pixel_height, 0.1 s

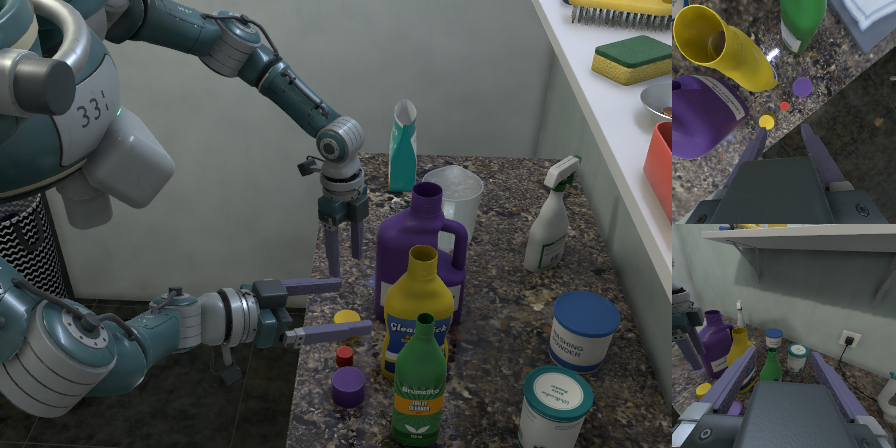R 13 639 707, 87 26 41, 43 0 -90, 80. L 15 764 958, 4 100 -3, -64 0 -77, 50. Camera 1007, 0 58 81, 100 0 0

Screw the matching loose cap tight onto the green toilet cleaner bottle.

R345311358 L345264234
